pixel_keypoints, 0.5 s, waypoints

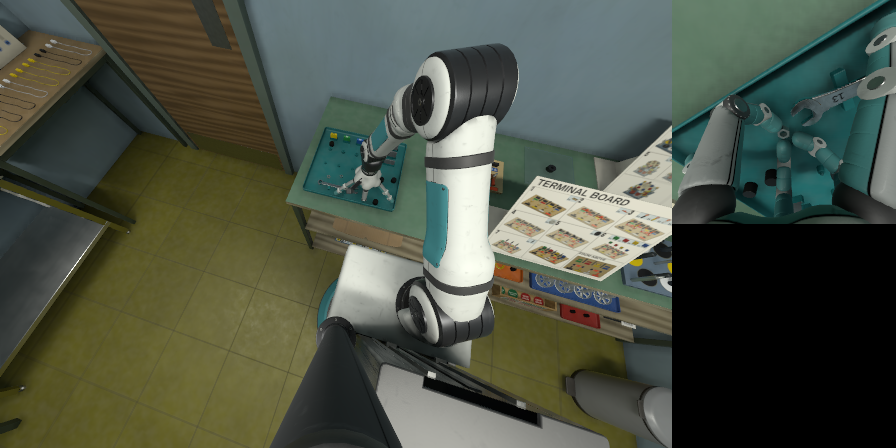R 118 -138 927, 0 36 93, 15 -92 35, 19, tips 0 -17 132, 112 -36 129, 10 15 132, -10 14 132, -112 -36 129. Base. Camera 818, 0 -36 -93

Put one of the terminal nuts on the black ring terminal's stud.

R531424502527453504528446499t500508500i500500500m495494500r505494500l501500500 B500500500
